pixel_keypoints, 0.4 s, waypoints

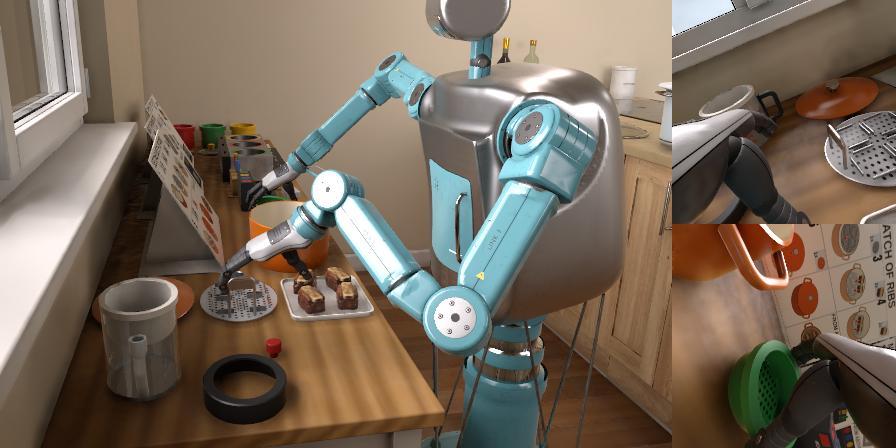R -180 -54 1803, -19 70 69, -93 10 -36, 96, tips 16 -16 121, 21 110 121, 4 109 125. L -123 104 1122, -12 79 60, 95 -9 31, 96, tips 15 28 114, 21 -121 114, 4 -121 116. Base. Camera 1269, 2 -95 -30

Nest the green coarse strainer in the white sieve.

R439378476452427477415432479t499516503i499487504m501485502 L433507500t500500499i500500500m500499499 B500500500
